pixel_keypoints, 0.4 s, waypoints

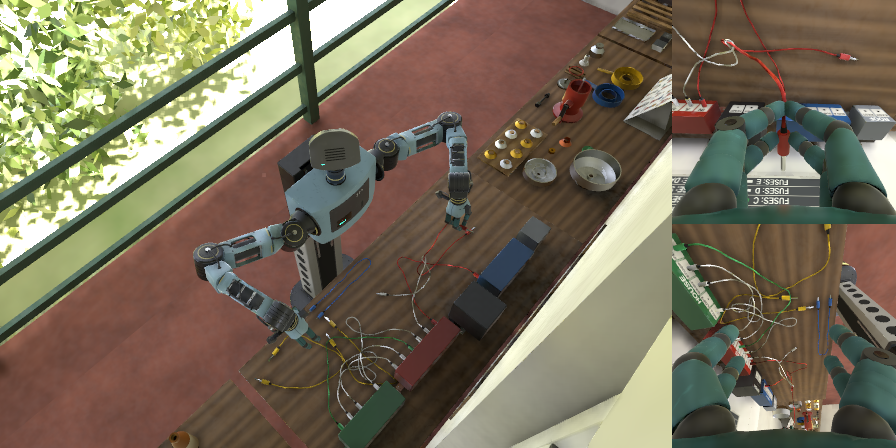R -102 336 1515, 26 37 89, -58 -68 45, 88, tips 19 -52 131, 19 52 131, -19 52 131, -19 -52 131. L 450 -2 1754, 18 62 76, 68 -64 36, 0, tips 19 6 130, 19 -4 131, -19 -12 131, -19 12 131. Base. Camera 2594, -5 -53 -85

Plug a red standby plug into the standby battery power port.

R454645500478677499457634502t500499499i500500500m500500500r500500500 L616440456626477443623483443t500482489i500529480m500531481r500468481 B500500500
